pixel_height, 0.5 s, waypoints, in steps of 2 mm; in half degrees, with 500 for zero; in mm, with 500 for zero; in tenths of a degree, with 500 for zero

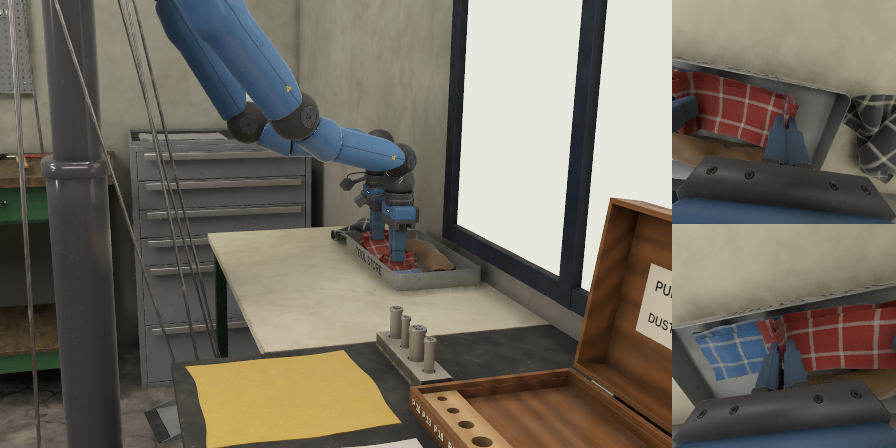R 147 453 1638, 0 100 1, -27 -1 96, 9. L 107 435 1771, 0 100 0, -28 0 96, 5. Base. Camera 1289, 0 23 97, 100 -1 0

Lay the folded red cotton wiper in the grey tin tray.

R398258416500500500496 L377244415497500499495
